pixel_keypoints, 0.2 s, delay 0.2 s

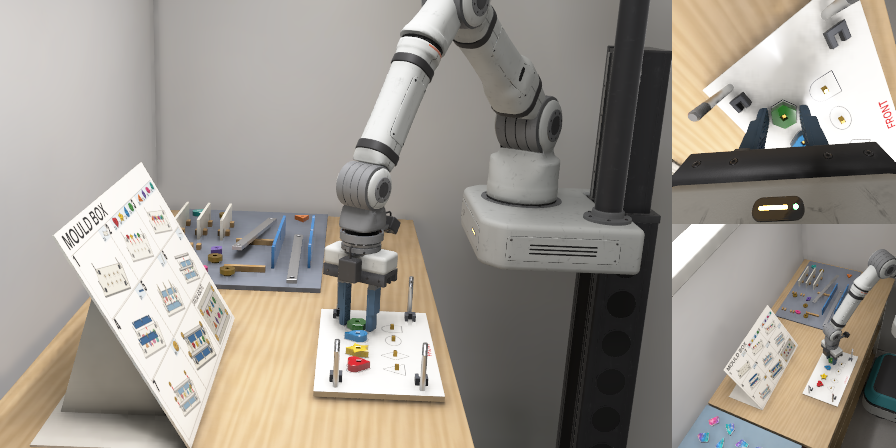R 36 156 1367, -4 96 26, 86 16 -48, 38. Base. Camera 537, 4 -96 -27

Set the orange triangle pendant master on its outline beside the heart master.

R525505493 B500500500
